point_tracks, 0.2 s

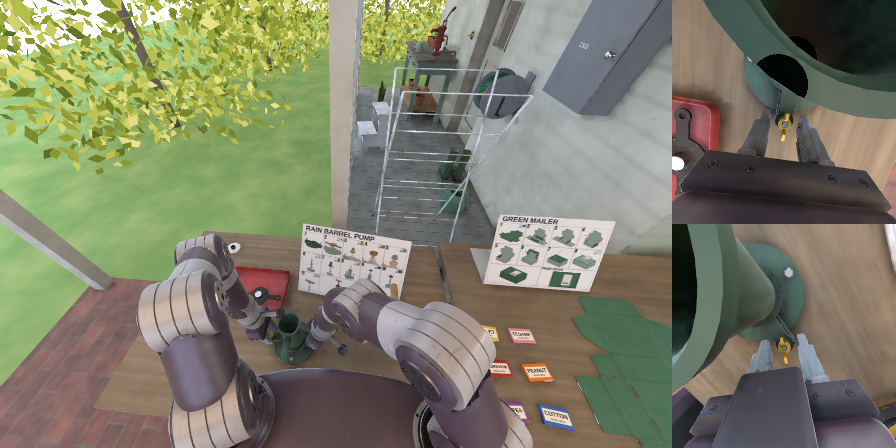R -70 404 852, -20 60 78, 48 -63 61, 38. L -232 393 864, 22 69 69, -10 72 -69, 38. Base. Camera 955, 0 -69 -72
0: (320.2, 329.0, 0.759)
1: (310.6, 345.5, 0.834)
2: (319.3, 330.4, 0.869)
10: (255.0, 319.0, 0.782)
11: (267.6, 341.6, 0.844)
12: (272.2, 325.0, 0.884)
base: (0.000, 0.000, 0.000)

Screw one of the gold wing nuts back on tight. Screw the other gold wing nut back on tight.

0: (320.3, 328.9, 0.759)
1: (310.5, 345.4, 0.834)
2: (319.3, 330.3, 0.870)
10: (255.0, 319.2, 0.781)
11: (267.6, 341.8, 0.844)
12: (272.1, 325.1, 0.884)
